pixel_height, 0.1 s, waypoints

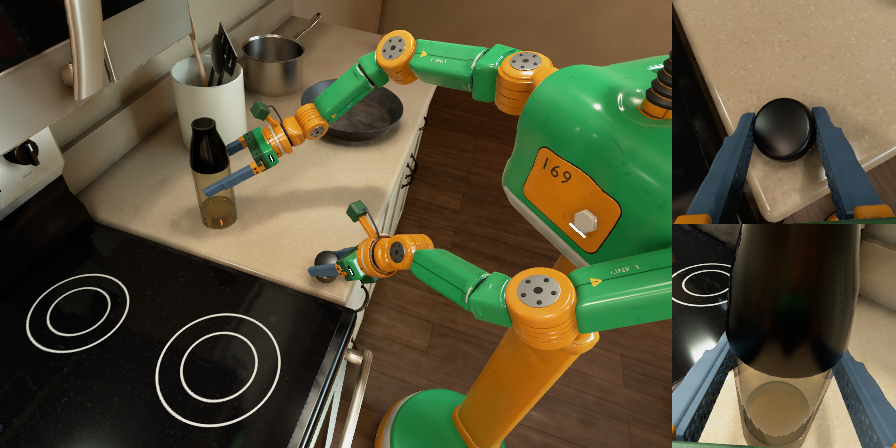R -205 565 672, -85 38 -36, -38 2 92, 71. L 29 651 545, -52 72 47, 68 1 73, 44. Camera 680, 5 71 71, 100 -8 0

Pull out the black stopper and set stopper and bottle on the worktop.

R205176116500499500490 L324263029500500500490
